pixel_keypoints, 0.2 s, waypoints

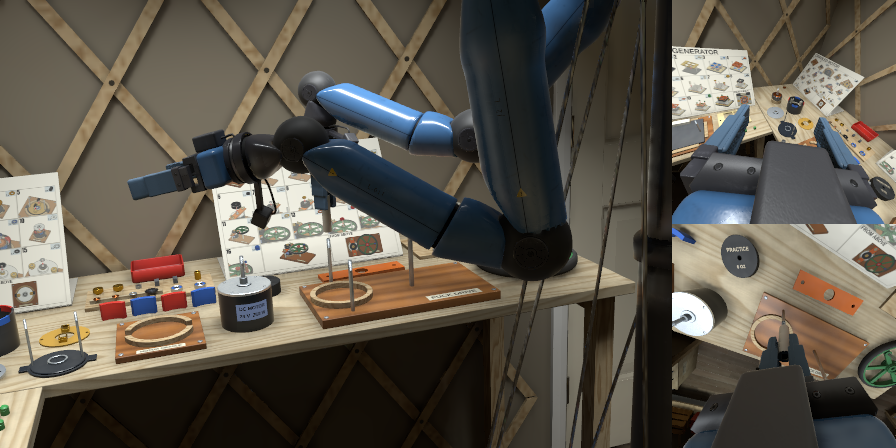R -22 -44 1459, 6 96 26, 62 -25 74, 16. L -252 -62 1024, -92 19 33, 28 -27 92, 94. Base. Camera 531, -7 -96 -26

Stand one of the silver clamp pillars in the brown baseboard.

R484382501486471505492467496 L397406500 B500500500
